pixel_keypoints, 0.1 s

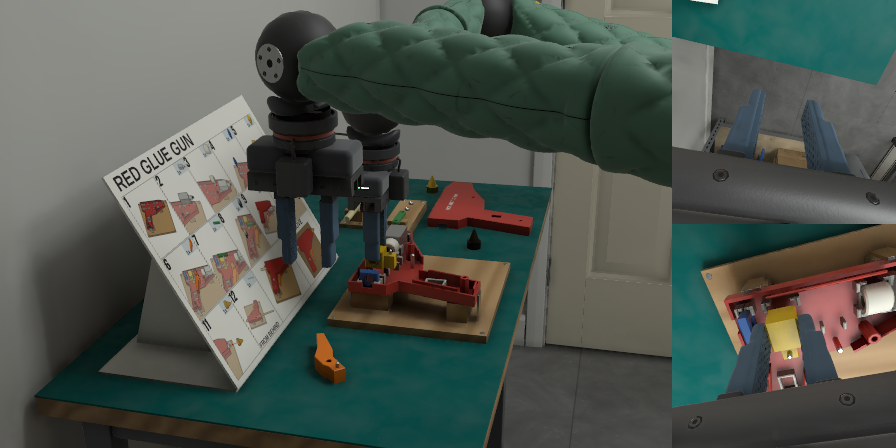R 56 32 1316, 3 93 36, 29 -35 89, 25. L -29 30 991, 3 93 36, 96 7 -28, 32. Base. Camera 594, -3 -93 -36

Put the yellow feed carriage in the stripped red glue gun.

R537415501535542505541529497 L468378500 B500500500
